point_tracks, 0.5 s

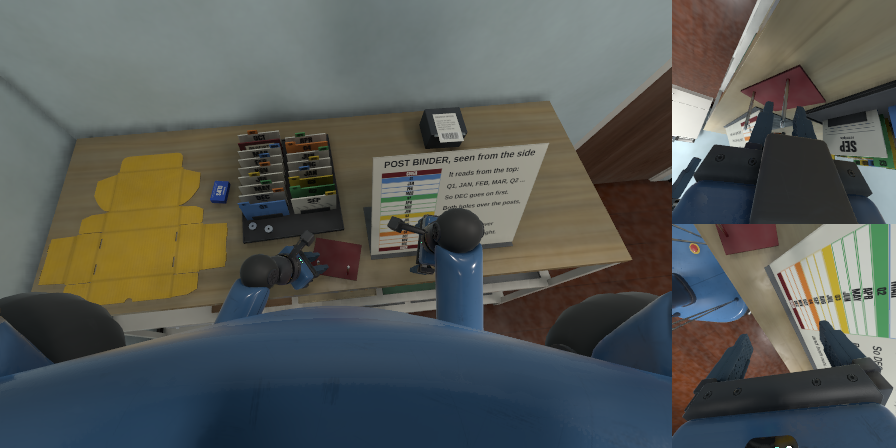R 197 57 721, -2 21 98, 16 -96 21, 94. L -47 104 806, 47 3 88, -58 -74 34, 30. Base. Head 0 66. Camera 845, 0 -41 -91
0: (435.5, 239.4, 0.604)
1: (415.8, 271.3, 0.709)
2: (420.9, 224.0, 0.733)
10: (289.6, 266.7, 0.700)
11: (311.7, 254.9, 0.814)
12: (322.4, 269.8, 0.797)
base: (0.000, 0.000, 0.000)
head: (0.000, 1.151)

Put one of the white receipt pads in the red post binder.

0: (428.8, 238.2, 0.606)
1: (409.8, 271.5, 0.710)
2: (413.9, 224.3, 0.736)
10: (286.4, 260.3, 0.656)
11: (310.1, 248.9, 0.771)
12: (321.3, 264.6, 0.754)
